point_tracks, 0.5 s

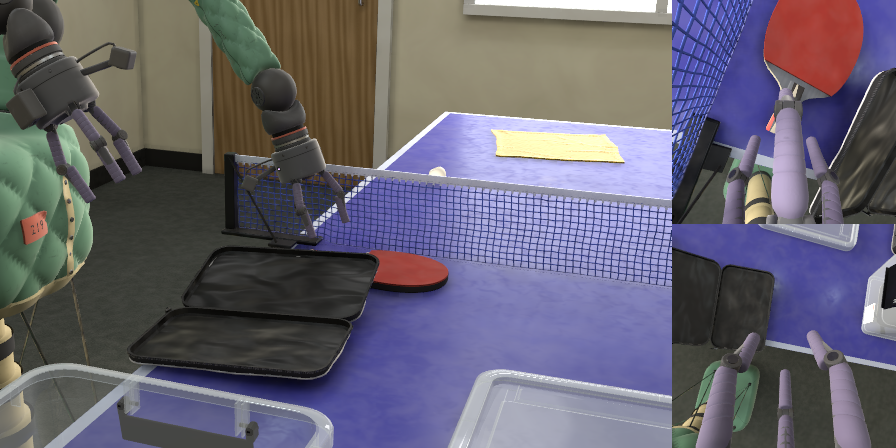R -269 -55 1126, 52 85 12, 35 -9 -93, 62. L -25 3 1614, 33 93 14, 53 -6 -85, 70. Camera 567, 2 -95 -31
0: (55.9, 91.1, 1.112)
1: (107.3, 181.4, 1.164)
2: (115.8, 172.4, 1.087)
10: (297.3, 159.2, 1.597)
11: (334.5, 223.3, 1.576)
12: (307.7, 226.2, 1.652)

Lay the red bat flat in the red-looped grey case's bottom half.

0: (55.6, 91.0, 1.112)
1: (107.0, 181.3, 1.164)
2: (115.5, 172.2, 1.087)
10: (304.0, 163.7, 1.596)
11: (338.8, 229.7, 1.581)
12: (310.1, 229.9, 1.655)
